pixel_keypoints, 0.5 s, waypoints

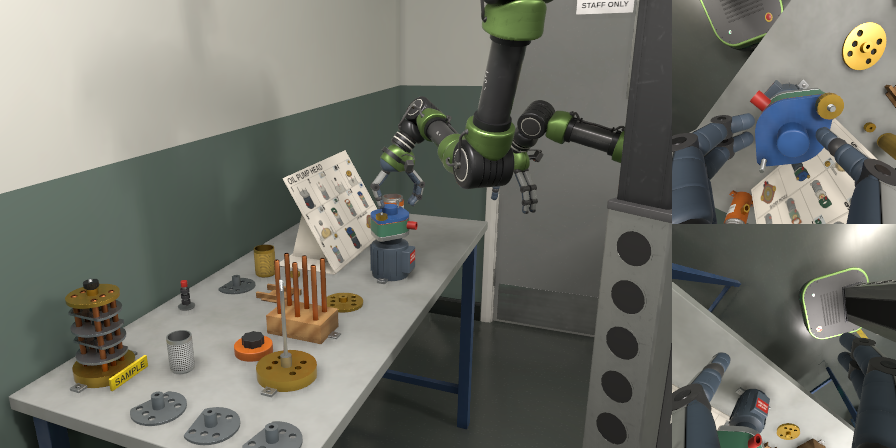R 465 -61 1608, 3 95 31, 42 27 -87, 120, tips 0 -69 145, 12 68 147, -12 68 146. L 161 -57 1595, 3 95 31, -98 9 -19, 66, tips 0 44 143, 12 -38 140, -12 -40 142. Base. Camera 646, -3 -95 -30

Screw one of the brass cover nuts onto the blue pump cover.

R676398500655454502692475497t500500500i500500500 L543416480528485481557482480t500503502i500509491m500509488 B500500500
